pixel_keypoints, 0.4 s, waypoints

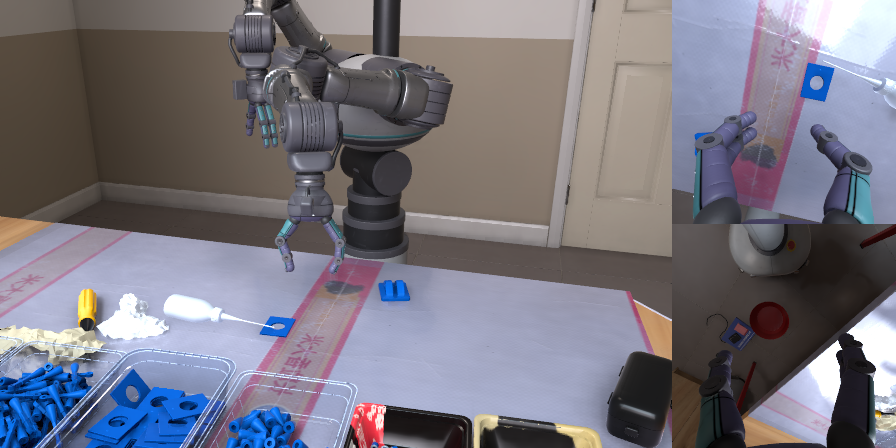R -133 -154 1096, 0 93 36, 48 32 -82, 83, tips 0 -50 96, 8 49 97, -8 49 97. L -31 51 793, 2 99 16, -99 0 11, 44, tips 0 28 96, 8 -28 97, -8 -28 97. Camera 1124, 0 -93 -36

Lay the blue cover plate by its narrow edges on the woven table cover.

R420263500 L438420486412565476466567471t500501500i500499500m500499500
